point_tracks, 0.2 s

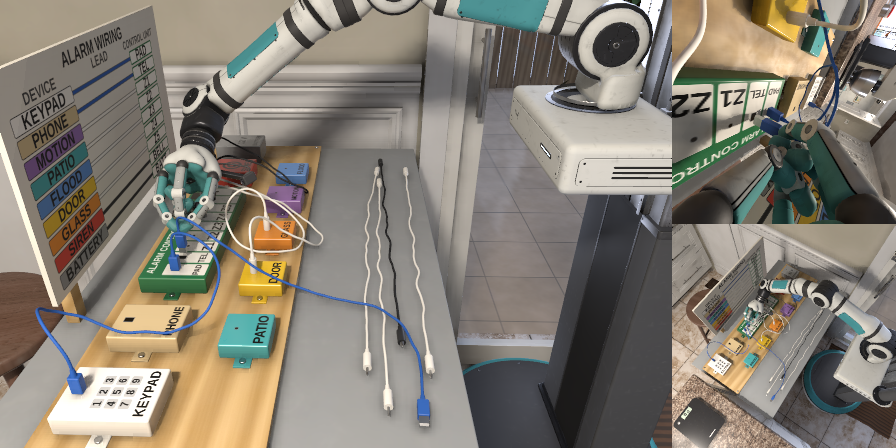R -257 4 894, -6 87 -48, -62 -41 -66, 15, tips 0 32 88, 5 -4 142, -4 -9 126, -5 3 142, 18 4 104. Base. Camera 1377, -1 -87 -49
0: (192.5, 165.3, 0.952)
1: (187.4, 229.5, 0.906)
2: (170.0, 220.7, 0.882)
3: (0.000, 0.032, 0.088)
4: (0.005, -0.004, 0.142)
5: (-0.004, -0.009, 0.126)
6: (-0.005, 0.003, 0.142)
7: (0.018, 0.004, 0.104)
base: (0.000, 0.000, 0.000)

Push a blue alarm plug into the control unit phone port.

0: (191.2, 170.2, 0.953)
1: (187.7, 235.1, 0.908)
2: (167.2, 225.0, 0.881)
3: (0.000, 0.028, 0.100)
4: (-0.007, 0.003, 0.133)
5: (-0.012, -0.016, 0.112)
6: (0.005, -0.005, 0.133)
7: (0.020, 0.007, 0.094)
